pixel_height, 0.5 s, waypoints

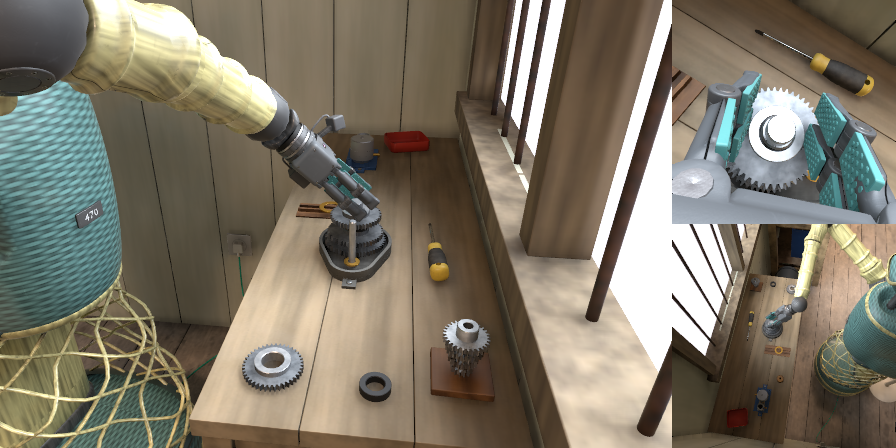R 42 415 842, 69 71 12, 18 0 -98, 49. Camera 521, 0 49 87, 100 0 0

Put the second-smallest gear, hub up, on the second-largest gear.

R358206089500500500510
